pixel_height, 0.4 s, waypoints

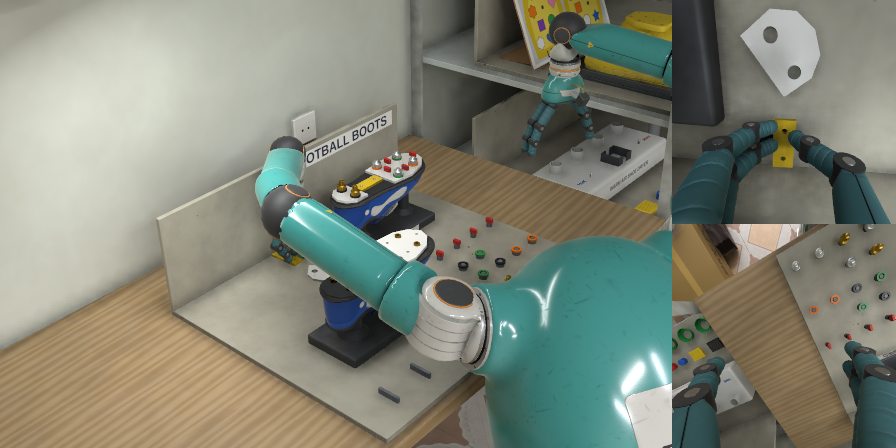R 418 859 1783, 0 100 0, -92 0 -39, 126, tips 0 -75 146, 12 74 147, -12 74 147. L -145 1044 1683, -3 100 4, -66 1 -75, 11, tips 0 13 146, 12 -15 147, -12 -14 147. Base. Camera 1076, -3 50 86, 100 5 0

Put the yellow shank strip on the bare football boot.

R558139217 L292253031500500500489t500494498i500504500m500506498 B500500500
